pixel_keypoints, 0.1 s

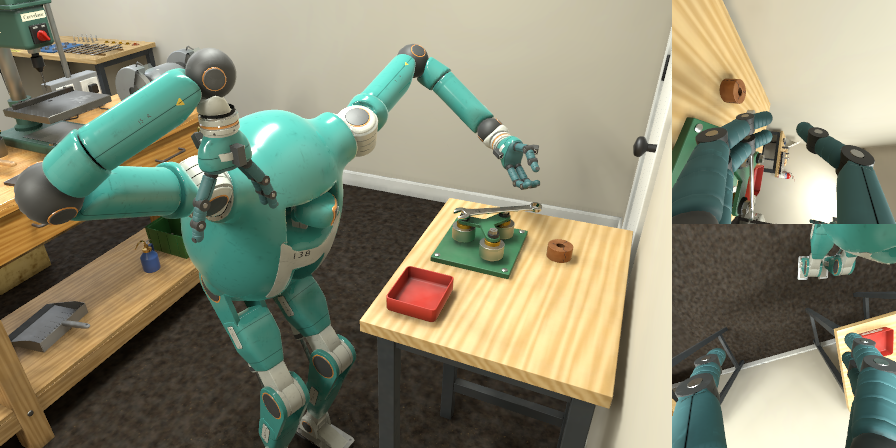R -168 -15 903, 6 86 50, 68 -40 62, 126, tips 0 -75 146, 12 74 147, -12 74 147. L 484 -120 1334, 22 59 -77, -3 -79 -61, 26, tips 0 22 146, 12 -21 146, -12 -21 147. Base. Camera 1591, -5 -86 -50

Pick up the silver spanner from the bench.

R387385500 L674400506695423504691450507i500500500m500500500
